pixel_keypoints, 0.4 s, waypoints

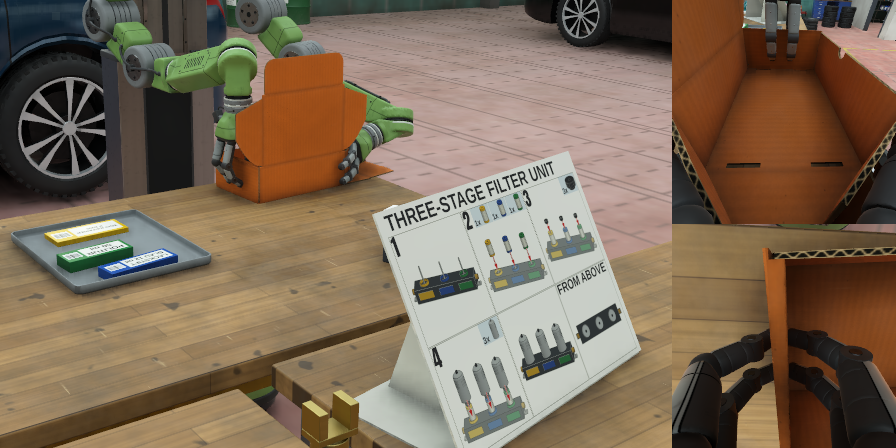R -207 -95 1958, -2 94 33, 76 -20 62, 3, tips 18 -11 144, 18 8 143, -18 8 144, -18 -11 144. L -44 -134 2093, -76 44 -48, -63 -29 73, 126, tips 18 90 136, 18 -89 137, -18 -86 139, -18 89 136. Base. Camera 602, 3 -94 -33

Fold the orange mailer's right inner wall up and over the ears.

R402352500399435502406433500t500516492i500476486m500475486r500525487 L523377504465396502505417503t500496503i500507504m500505502r500493503 B500500500
